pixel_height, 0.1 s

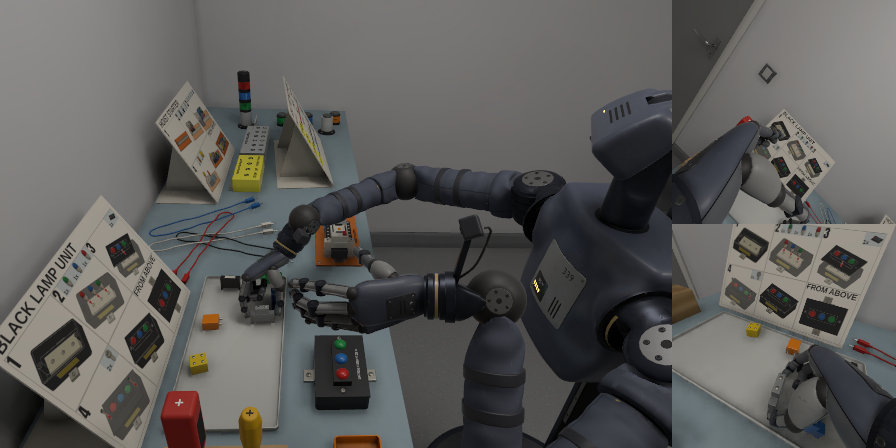R -130 722 761, 8 87 -48, -99 -1 -17, 32, tips 15 13 125, 15 78 126, 6 43 74, -10 40 66, -22 39 60. L 11 404 513, -66 17 73, 74 -4 68, 96, tips 15 12 123, 21 -106 124, 4 -106 125, -13 -107 122, -28 -104 102. Base. Camera 753, 3 54 84, 100 -5 0

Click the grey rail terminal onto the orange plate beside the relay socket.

R261310032500500500484t501514498i501486498m500500499r500500498l501500499 L329269348 B500500500
